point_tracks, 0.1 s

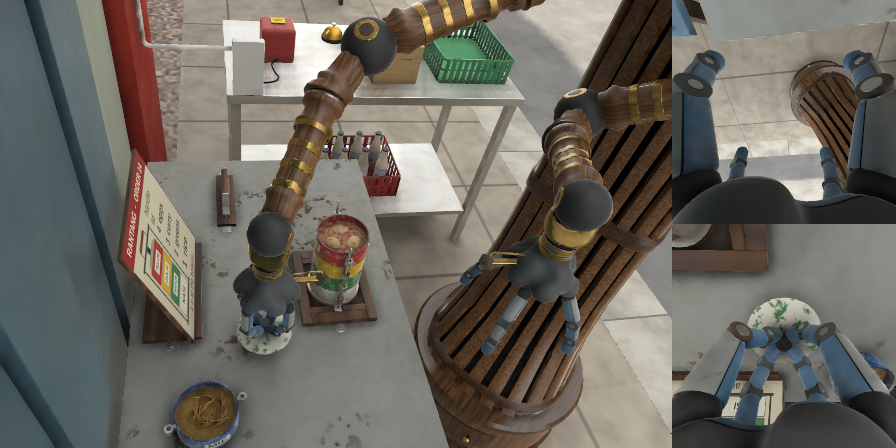R -154 214 1125, -13 69 71, -56 54 -63, 17, tips 0 -18 178, 19 0 178, 0 19 177, -18 0 177. L 346 167 1004, -12 69 71, -75 -53 39, 195, tips 0 110 179, 110 0 179, 0 -110 179, -110 0 179. Base. Camera 1032, 13 -69 -71
0: (265.9, 288.5, 1.040)
1: (269.3, 316.5, 1.137)
2: (258.3, 327.7, 1.113)
3: (0.000, -0.018, 0.178)
4: (0.019, 0.000, 0.178)
5: (0.000, 0.019, 0.177)
6: (-0.018, 0.000, 0.177)
10: (539.6, 270.5, 0.918)
11: (466.9, 277.7, 1.045)
12: (566.3, 344.3, 0.962)
13: (0.000, 0.110, 0.179)
14: (0.110, 0.000, 0.179)
15: (0.000, -0.110, 0.179)
16: (-0.110, 0.000, 0.179)
base: (0.000, 0.000, 0.000)

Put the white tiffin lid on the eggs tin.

0: (274.3, 263.7, 1.009)
1: (275.2, 296.7, 1.101)
2: (268.4, 303.5, 1.087)
3: (0.000, 0.001, 0.167)
4: (-0.007, 0.000, 0.161)
5: (0.000, -0.007, 0.160)
6: (0.008, 0.000, 0.160)
10: (540.0, 269.9, 0.919)
11: (467.3, 277.2, 1.046)
12: (566.6, 343.7, 0.962)
